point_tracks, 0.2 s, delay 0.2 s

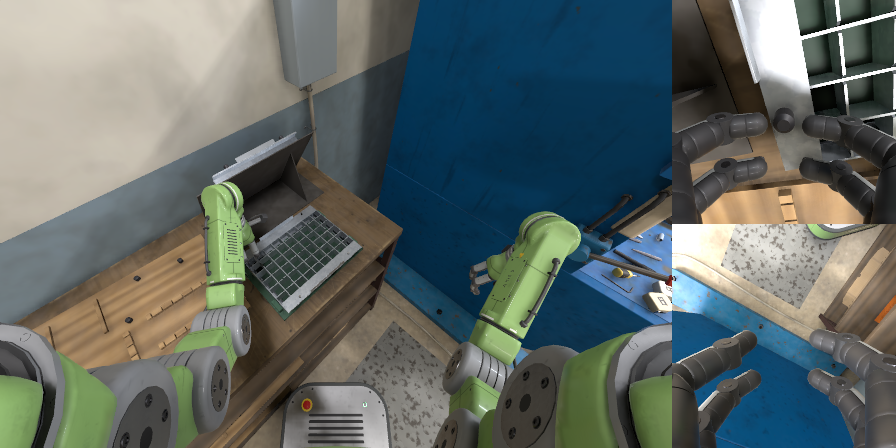R 415 173 711, 0 60 80, -97 -18 13, 40, tips 18 -28 146, 18 28 147, -18 28 147, -18 -28 147. L -284 86 844, -2 58 81, 50 71 -49, 23, tips 18 20 131, 18 -20 131, -18 -20 130, -18 20 130. Base. Head 0 53. Camera 778, 1 -60 -80
0: (510.4, 265.4, 0.615)
1: (498.1, 288.4, 0.707)
2: (475.1, 283.7, 0.714)
3: (0.018, -0.028, 0.146)
4: (0.018, 0.028, 0.147)
5: (-0.018, 0.028, 0.147)
6: (-0.018, -0.028, 0.147)
10: (237.0, 228.7, 0.746)
11: (249.8, 254.5, 0.833)
12: (245.4, 244.4, 0.854)
13: (0.018, 0.020, 0.131)
14: (0.018, -0.020, 0.131)
15: (-0.018, -0.020, 0.130)
16: (-0.018, 0.020, 0.130)
base: (0.000, 0.000, 0.000)
head: (0.000, 0.933)

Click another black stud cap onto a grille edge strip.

0: (510.4, 265.4, 0.615)
1: (498.1, 288.4, 0.707)
2: (475.0, 283.7, 0.715)
10: (227.6, 225.4, 0.712)
11: (242.2, 252.7, 0.799)
12: (237.5, 242.3, 0.820)
